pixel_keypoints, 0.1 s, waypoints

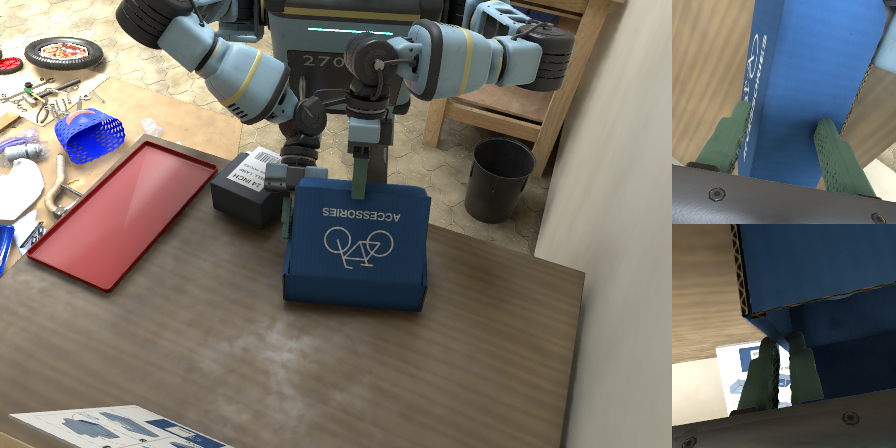R -80 16 1099, -9 99 -9, 100 9 0, 10. L 38 -67 1023, -7 89 46, 5 -46 89, 53. Base. Camera 906, 5 -68 -73

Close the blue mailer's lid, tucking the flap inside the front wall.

R461414499448511500461513499 L527365494521449500520480502 B500500500
